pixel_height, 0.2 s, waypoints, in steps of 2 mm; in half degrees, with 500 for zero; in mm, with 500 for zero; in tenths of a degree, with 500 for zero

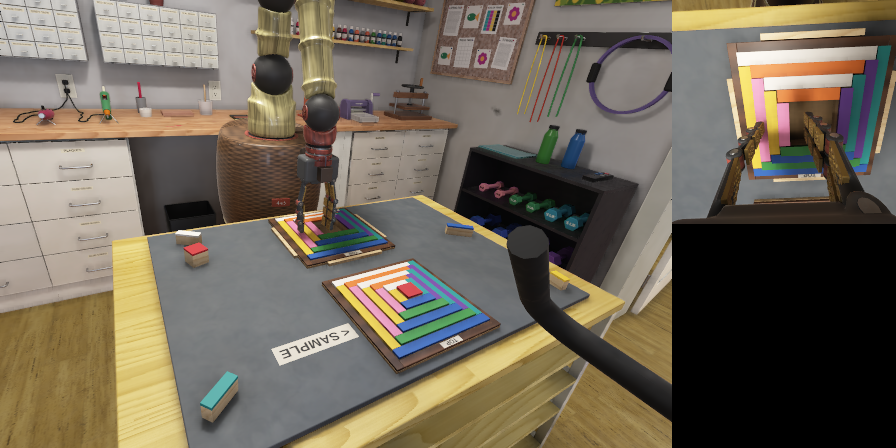R -21 404 829, 1 100 0, 87 -1 49, 64. Base. Camera 1322, 4 44 90, 100 -9 0

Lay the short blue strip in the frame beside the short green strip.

R315220461500499500500 B500500500
